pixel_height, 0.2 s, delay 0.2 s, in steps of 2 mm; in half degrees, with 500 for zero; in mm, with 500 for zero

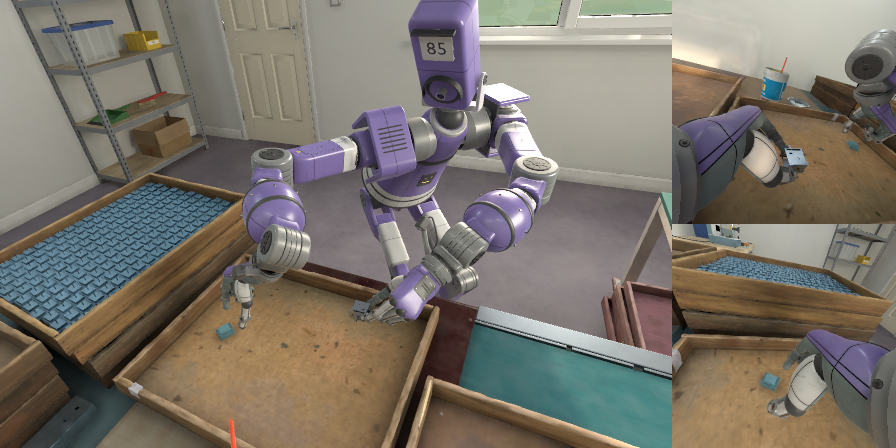R -251 566 536, -29 93 -25, -64 1 77, 34, tips 15 13 124, 15 80 125, 6 44 74, -10 40 66. L 20 563 520, -76 63 17, 30 11 95, 15, tips 15 -25 124, 16 -66 125, 7 -45 63, -10 -43 56. Camera 1407, -4 56 83, 100 8 0

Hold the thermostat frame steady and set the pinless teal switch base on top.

R227312419500509500499t500500500i500500500m500500500r500500500 L364310421500500500485t503479494i503521493m500500500r500500500
